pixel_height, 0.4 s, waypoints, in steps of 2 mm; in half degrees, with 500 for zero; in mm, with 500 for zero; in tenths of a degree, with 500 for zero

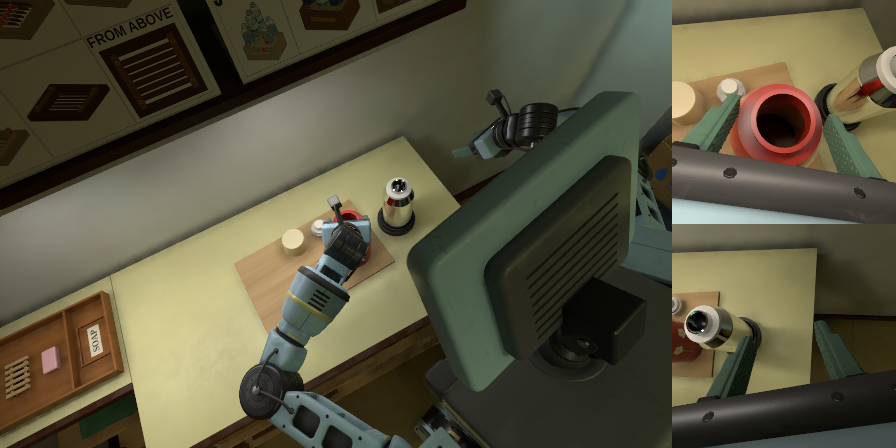R 247 763 621, -42 78 46, 74 1 67, 60. L -60 856 474, -3 71 70, 100 1 3, 84. Base. Camera 1853, -9 87 48, 99 10 0

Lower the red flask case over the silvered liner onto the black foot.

R466144545 L347220498500500500466 B500500500
